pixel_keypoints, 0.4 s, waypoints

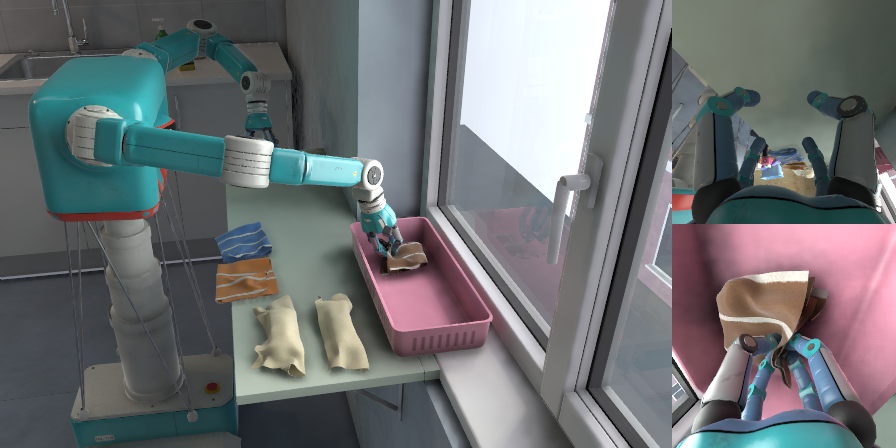R 123 63 1444, 30 81 50, -82 -5 58, 6, tips 0 -12 124, 7 0 123, 0 7 123, -12 0 123. L -227 -204 1842, 5 99 13, 77 -12 63, 69, tips 0 41 123, 42 0 123, 0 -41 123, -41 0 123. Base. Camera 768, -1 -88 -47

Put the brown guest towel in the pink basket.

R538475500562540491538536508t500479499i527500499m500527499r478500500 L421337500437396501410398499t500500500i500500500m500500500r500500500 B500500500
